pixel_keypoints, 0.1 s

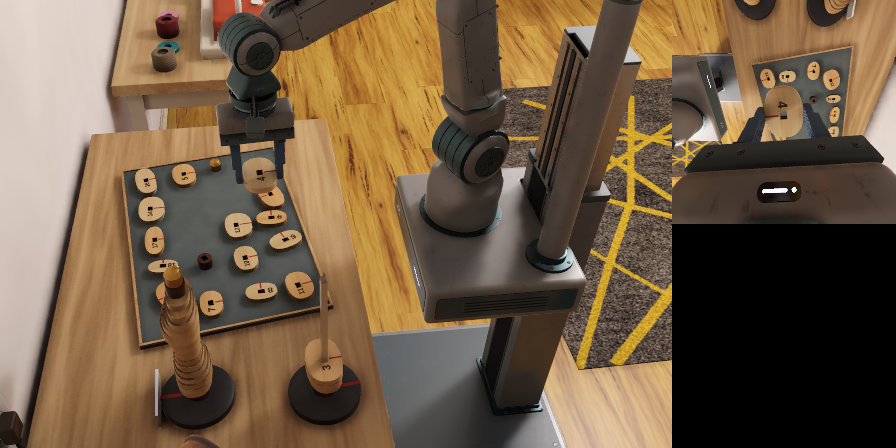R -122 -83 1148, -1 74 67, -98 13 -16, 53. Base. Camera 1014, 1 -74 -67

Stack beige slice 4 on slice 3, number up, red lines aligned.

R446354450472447453427455453 B500500500
